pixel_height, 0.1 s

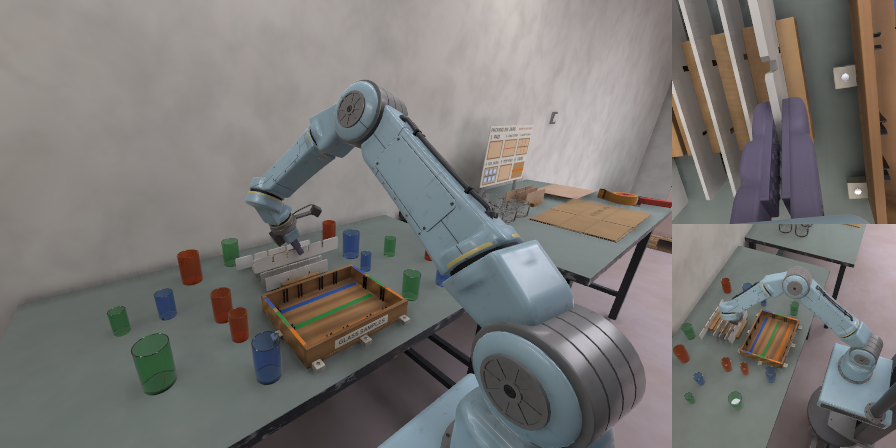R -100 361 753, 33 88 33, 59 8 -81, 3. Base. Camera 476, 0 35 94, 100 -1 0

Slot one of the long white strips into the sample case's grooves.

R308256114497500498497
